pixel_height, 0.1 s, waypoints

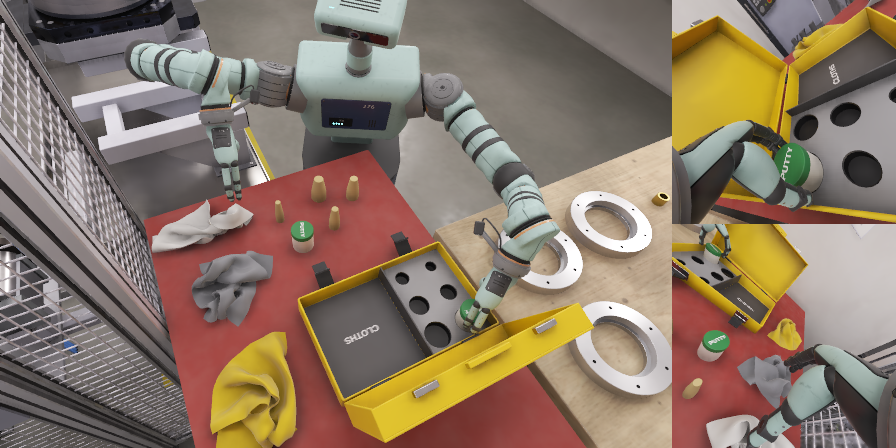R -192 610 561, 0 100 1, 17 0 -98, 81, tips 13 -10 103, 18 89 104, 3 90 105. L 298 728 324, 0 100 0, 49 0 87, 59, tips 13 -4 105, 18 -75 105, 3 -75 106. Base. Camera 792, 2 81 59, 100 -3 0

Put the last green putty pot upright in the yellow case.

R234177182 L475308071500500500499t500500500i500501500m500500500 B500500500
